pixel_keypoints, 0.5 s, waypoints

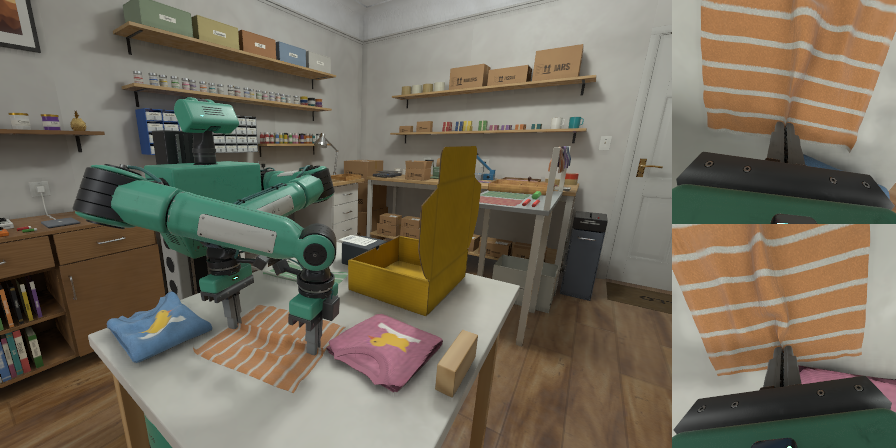R -44 241 623, -5 96 27, 43 -23 87, 2. L -227 219 708, 9 98 20, -44 22 -87, 2. Base. Camera 401, 0 -97 -25

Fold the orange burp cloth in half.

R473542479470632485474626477 L385522482391601487396597479 B500500500
